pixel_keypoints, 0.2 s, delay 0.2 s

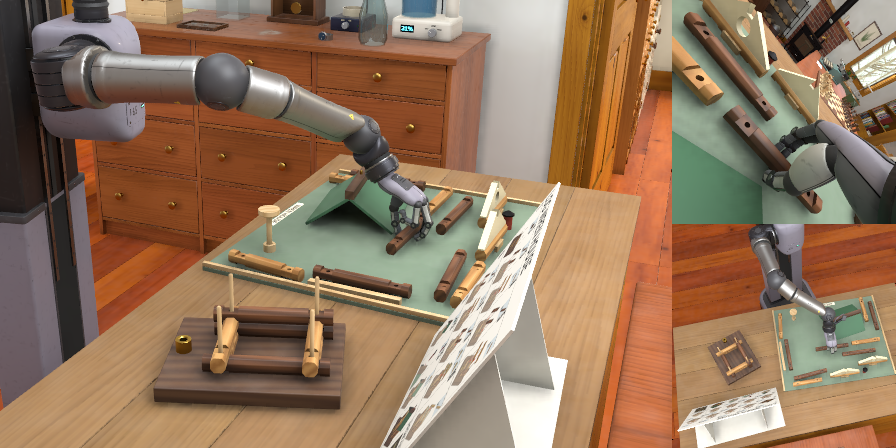R 135 14 1601, -2 92 38, 90 18 -39, 27, tips 12 20 105, 20 59 106, 5 59 105, -8 34 55. Base. Camera 643, 2 -92 -38

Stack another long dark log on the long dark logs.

R575418500563507499580512502t500506500i500494500m500495500r500500500 B500500500
